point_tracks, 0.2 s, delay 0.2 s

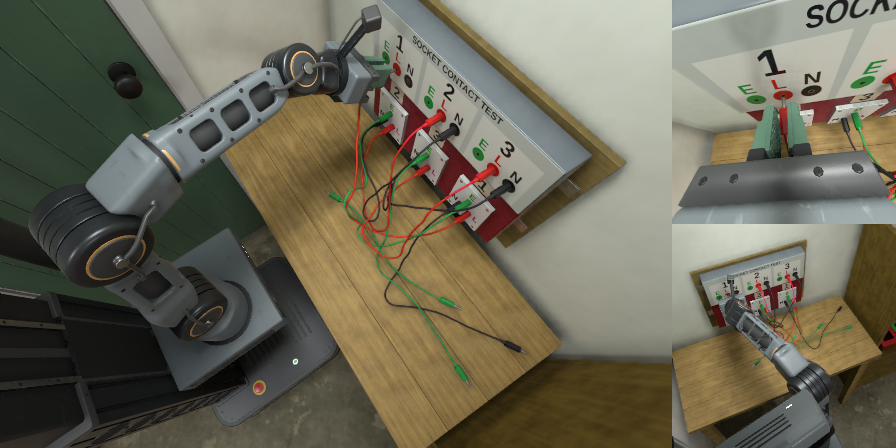R 77 -276 601, 77 -27 58, 53 78 -34, 12. Base. Camera 1541, -7 -36 -93
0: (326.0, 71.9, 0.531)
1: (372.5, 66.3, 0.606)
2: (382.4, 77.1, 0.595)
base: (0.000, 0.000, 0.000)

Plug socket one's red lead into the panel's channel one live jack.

0: (331.5, 69.0, 0.533)
1: (378.9, 65.7, 0.606)
2: (385.4, 72.6, 0.599)
